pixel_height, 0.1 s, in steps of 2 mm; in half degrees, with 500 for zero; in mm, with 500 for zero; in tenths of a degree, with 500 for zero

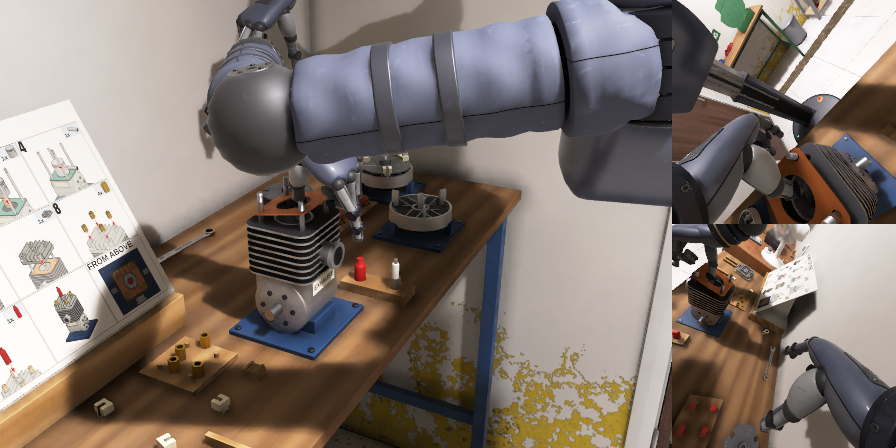R -113 288 1237, 0 100 0, -69 0 -73, 96, tips 15 -12 123, 24 104 125, 7 106 125, -10 40 66, -21 39 59. L -14 408 885, 7 97 22, -82 -7 57, 52, tips 15 -1 124, 15 -92 126, 6 -43 74, -10 -40 66, -22 -39 60. Base. Camera 1380, -1 42 91, 100 1 0

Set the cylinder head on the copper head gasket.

R270070546t500500500i500502499m500500500r500500500l500500500 L329219488496499497499t500500500i500500500m500500500r500500499l500500500 B500500500
